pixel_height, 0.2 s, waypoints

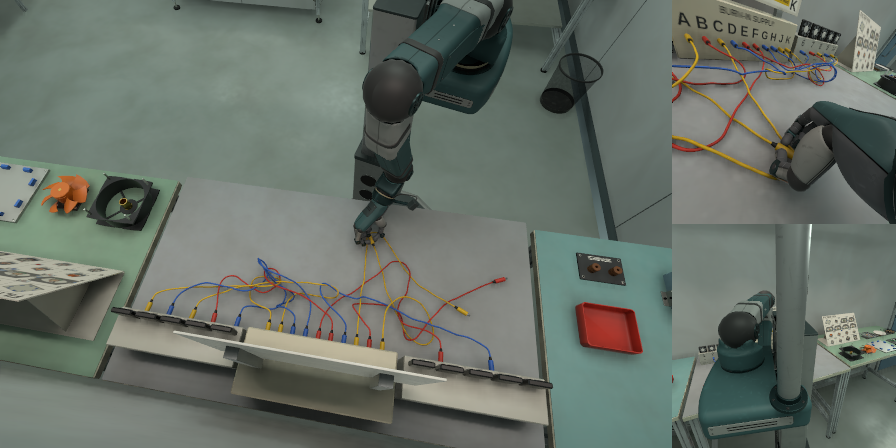R 90 944 404, 16 92 -37, -92 0 -40, 1, tips 18 34 106, 19 56 107, 7 44 73. Base. Camera 943, -1 90 44, 100 1 0

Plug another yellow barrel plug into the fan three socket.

R370241002500500500499t501505498i501495498m500500497 B500500500
